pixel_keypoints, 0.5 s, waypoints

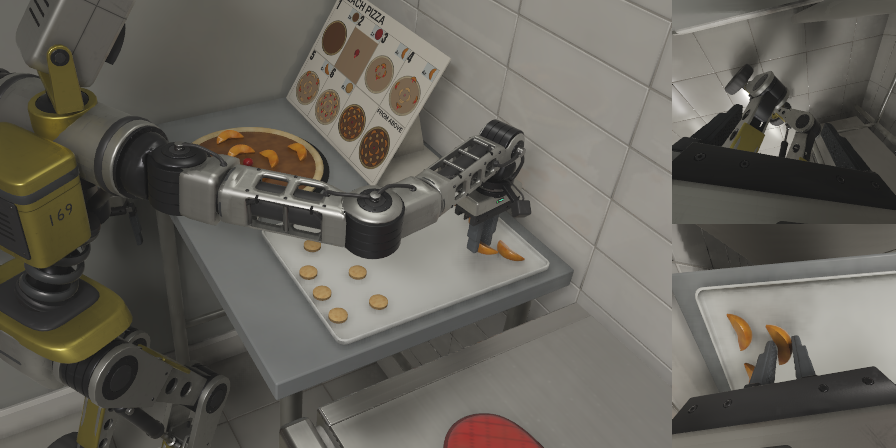R 258 32 1302, -4 79 62, -80 34 -49, 22. L -495 41 1601, 13 87 47, 99 -14 0, 110. Base. Camera 1722, 4 -79 -62

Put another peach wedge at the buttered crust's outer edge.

R551380547552459541534463549 L262454500 B500500500
